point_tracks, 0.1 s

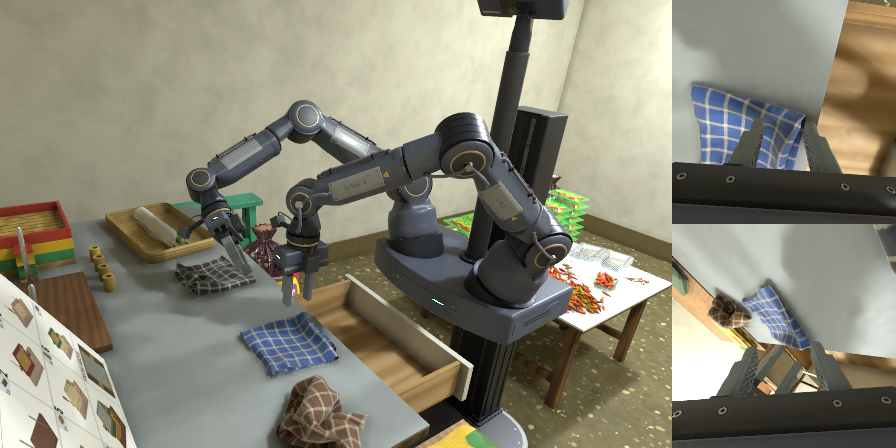R -207 93 1043, 48 82 -31, 9 31 95, 55. L -83 156 1011, -11 93 35, 78 -14 61, 42. Base. Camera 1390, 7 -92 -39
0: (219.3, 220.7, 1.080)
1: (236.6, 261.1, 1.007)
2: (246.0, 268.7, 1.078)
10: (301.1, 244.7, 0.969)
11: (308.1, 292.5, 1.030)
12: (284.1, 299.2, 0.993)
base: (0.000, 0.000, 0.000)

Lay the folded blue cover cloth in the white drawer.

0: (219.1, 220.7, 1.080)
1: (236.4, 261.1, 1.007)
2: (245.8, 268.7, 1.079)
10: (298.3, 244.5, 0.975)
11: (305.1, 292.1, 1.036)
12: (281.2, 298.6, 0.999)
